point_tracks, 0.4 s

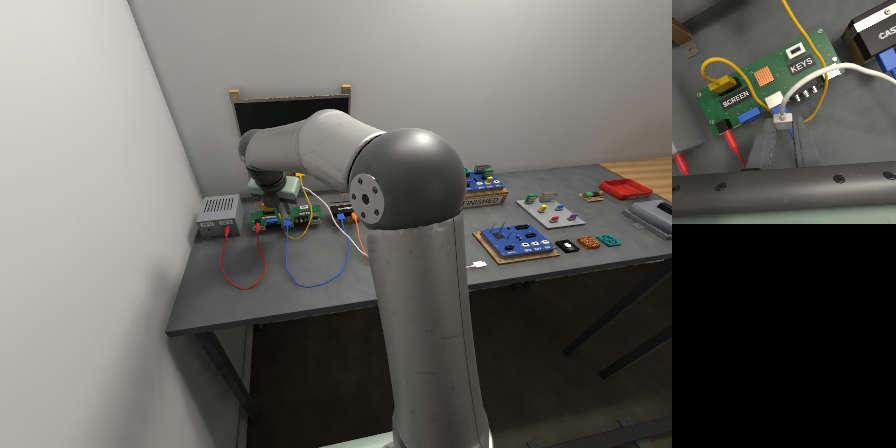R -137 -41 719, 4 45 89, 98 16 -13, 16. Base. Head -10 40. Camera 540, 0 -77 -64
0: (271.9, 181.0, 0.612)
1: (276.7, 206.6, 0.721)
2: (289.9, 208.7, 0.717)
base: (0.000, 0.000, 0.000)
head: (-0.173, 0.699)

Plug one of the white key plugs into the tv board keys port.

0: (287.7, 187.5, 0.653)
1: (287.2, 198.5, 0.770)
2: (294.3, 197.9, 0.773)
